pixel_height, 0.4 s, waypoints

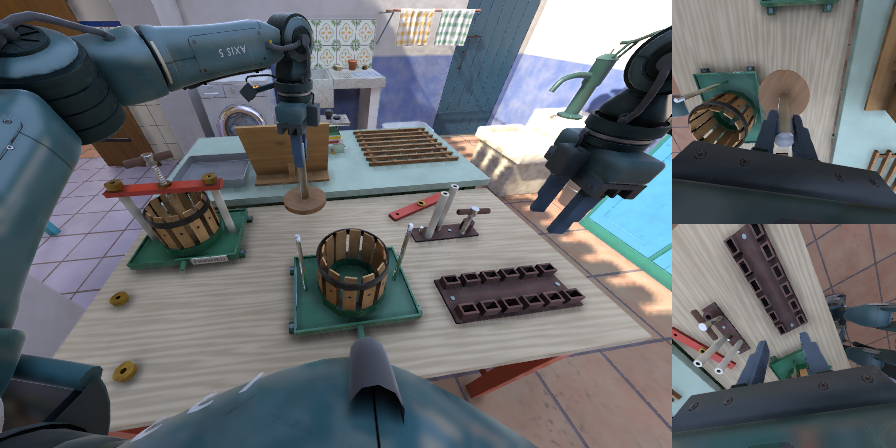R 349 239 279, 1 100 -1, -13 0 -99, 44. L -79 236 469, -2 100 -1, 13 2 99, 20. Base. Head 7 43. Camera 509, 0 68 73, 100 0 0

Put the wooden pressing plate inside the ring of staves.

R549214270 L338174301500499499480 B500500500
